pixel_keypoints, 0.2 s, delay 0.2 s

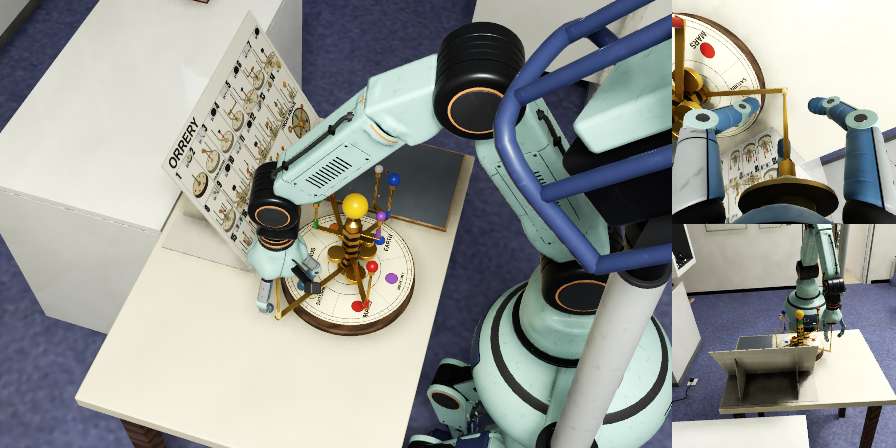R -97 105 1285, -5 58 82, -99 10 -14, 62, tips 0 -40 146, 34 20 147, -34 20 146. Base. Camera 1265, 4 -57 -82

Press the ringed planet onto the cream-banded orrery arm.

R441530495468585496416593496t500500500i500500500m500501500
